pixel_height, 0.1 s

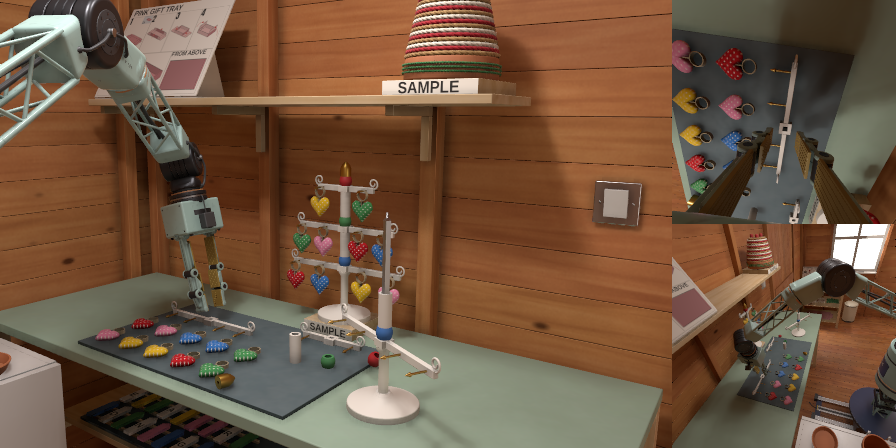R -302 438 1431, 21 97 -15, 57 0 82, 45. Base. Camera 510, 0 17 99, 100 -1 0

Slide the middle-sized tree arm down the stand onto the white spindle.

R209302062
